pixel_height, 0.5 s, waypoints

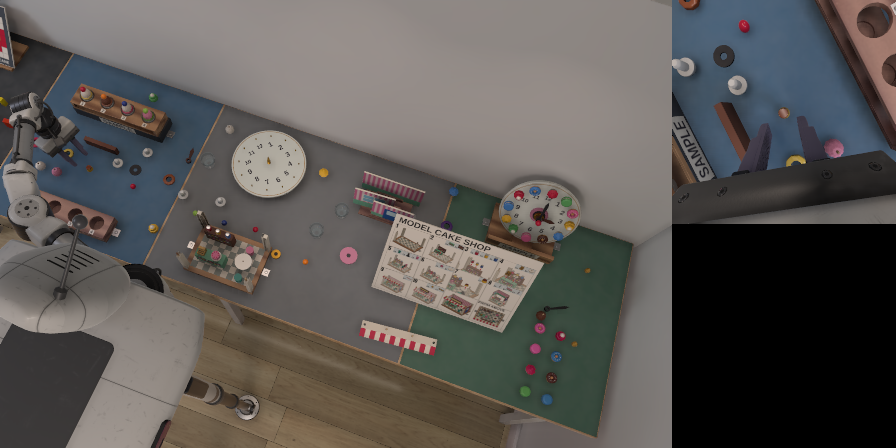R -723 1583 802, 28 94 -20, -57 0 -82, 35. Base. Camera 1643, 3 94 35, 100 -3 0

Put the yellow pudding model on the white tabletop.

R086165020500500500500 B500500500
